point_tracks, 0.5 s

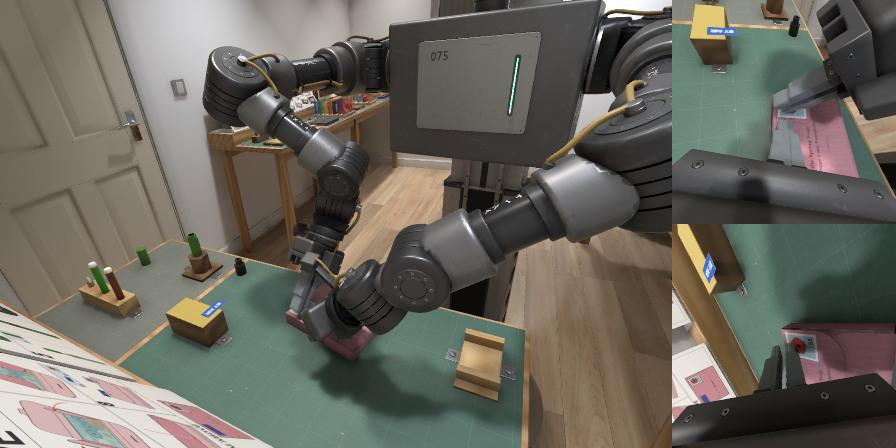R -69 151 630, -35 94 -7, 53 26 81, 7. L -40 167 607, -43 35 83, 76 -36 54, 0. Camera 1265, -8 -88 -46
0: (320.8, 243.5, 0.638)
1: (294.0, 303.1, 0.619)
2: (302.9, 304.0, 0.641)
10: (342.6, 305.4, 0.507)
11: (317.3, 312.6, 0.612)
12: (308.5, 318.2, 0.602)

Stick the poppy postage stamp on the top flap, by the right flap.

0: (322.1, 230.9, 0.639)
1: (303.6, 291.7, 0.640)
2: (315.1, 289.4, 0.667)
10: (327.2, 295.3, 0.521)
11: (305.6, 304.7, 0.626)
12: (296.9, 310.1, 0.615)
